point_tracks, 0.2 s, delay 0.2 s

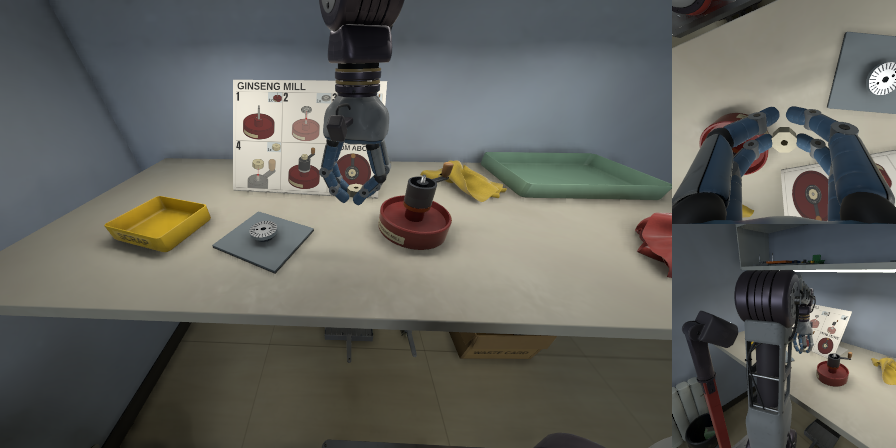R 31 -56 392, 1 81 59, -94 -19 28, 6, tips 18 -12 144, 18 10 144, -18 21 146, -18 -21 147. Camera 317, 0 -80 -60
0: (355.3, 116.2, 0.321)
1: (359.9, 191.9, 0.389)
2: (345.4, 189.7, 0.396)
3: (0.018, -0.012, 0.144)
4: (0.018, 0.010, 0.144)
5: (-0.018, 0.021, 0.146)
6: (-0.018, -0.021, 0.147)

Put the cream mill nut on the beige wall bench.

0: (344.1, 172.0, 0.374)
1: (347.4, 231.8, 0.438)
2: (338.7, 225.7, 0.453)
3: (0.018, -0.012, 0.145)
5: (-0.018, 0.011, 0.143)
6: (-0.018, -0.010, 0.143)
